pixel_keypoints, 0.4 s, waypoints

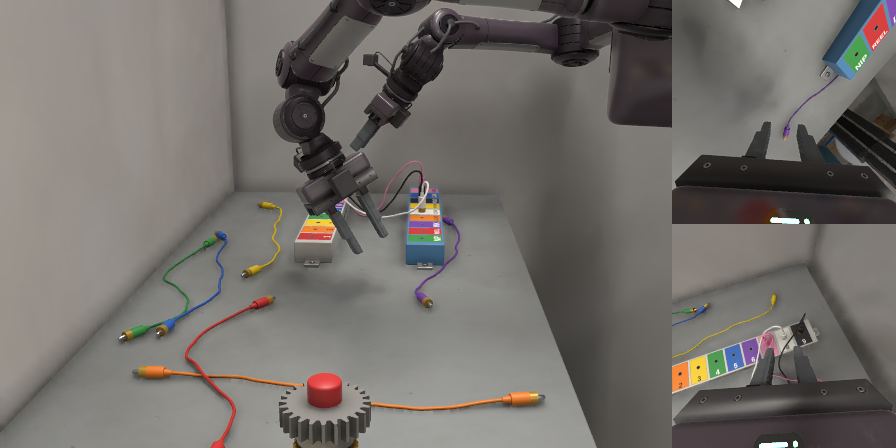R 49 -166 1591, -56 70 44, 36 -27 89, 27. L 49 21 1187, 50 85 17, 82 -53 22, 37. Base. Camera 437, -1 -96 -28

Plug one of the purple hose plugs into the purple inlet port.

R557310501519381500526375500 L525455508573552493549570471 B500500500
